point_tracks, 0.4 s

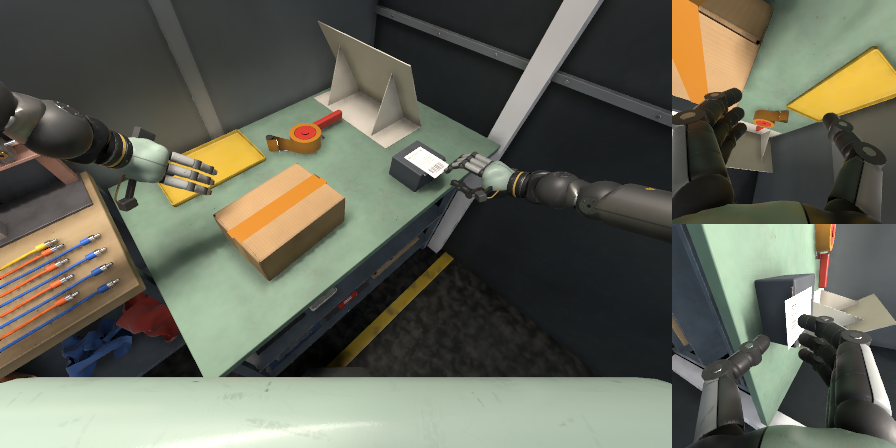R 332 -136 741, -58 -28 76, -31 -79 -53, 33, tips 0 -26 145, 23 24 146, 0 24 147, -23 24 147. L -330 -106 593, 25 10 96, -94 -24 27, 92, tips 0 56 145, 23 -54 146, 0 -54 146, -23 -54 147. Base. Head 0 55. Camera 620, 0 -57 -82
0: (500.2, 180.8, 0.649)
1: (455.4, 182.3, 0.755)
2: (453.9, 165.4, 0.727)
3: (0.000, -0.026, 0.145)
4: (0.023, 0.024, 0.146)
5: (0.000, 0.024, 0.147)
6: (-0.023, 0.024, 0.147)
10: (134.2, 157.0, 0.477)
11: (167.4, 170.5, 0.608)
12: (207.2, 180.0, 0.578)
13: (0.000, 0.056, 0.145)
14: (0.023, -0.054, 0.146)
15: (0.000, -0.054, 0.146)
16: (-0.023, -0.054, 0.147)
base: (0.000, 0.000, 0.000)
head: (0.000, 0.961)

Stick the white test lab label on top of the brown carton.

0: (484.3, 174.8, 0.670)
1: (442.9, 176.9, 0.776)
2: (441.1, 160.2, 0.748)
4: (0.023, 0.025, 0.146)
5: (0.000, 0.024, 0.146)
6: (-0.023, 0.024, 0.146)
10: (134.4, 157.0, 0.479)
11: (167.4, 170.6, 0.609)
12: (207.2, 180.1, 0.579)
13: (0.000, 0.057, 0.144)
14: (0.023, -0.055, 0.147)
16: (-0.023, -0.053, 0.147)
base: (0.000, 0.000, -0.001)
